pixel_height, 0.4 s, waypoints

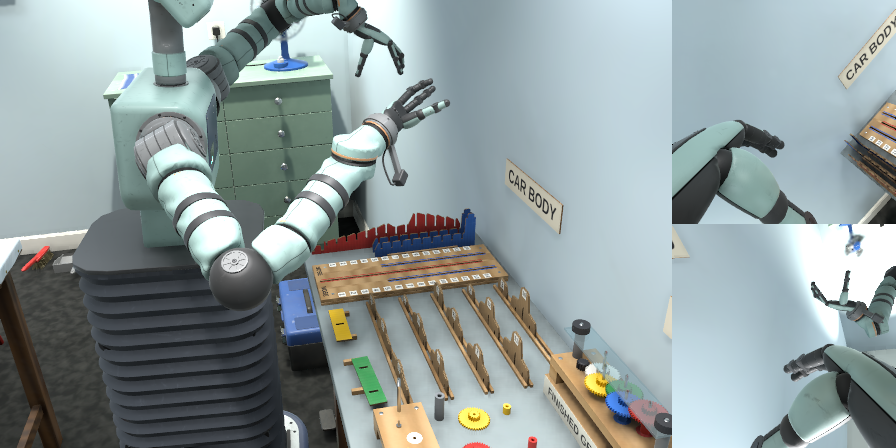R 162 299 1122, 91 -41 10, -13 -5 99, 81, tips 13 -10 103, 18 89 104, 3 90 105. L 84 339 1510, 0 100 0, -100 0 -8, 81, tips 13 10 103, 18 -89 104, 3 -90 105. Base. Camera 751, -2 43 90, 100 5 0

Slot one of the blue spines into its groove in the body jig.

R448216275584539610500t500500500i500500500m500500500 L378071411500500500500 B500500500
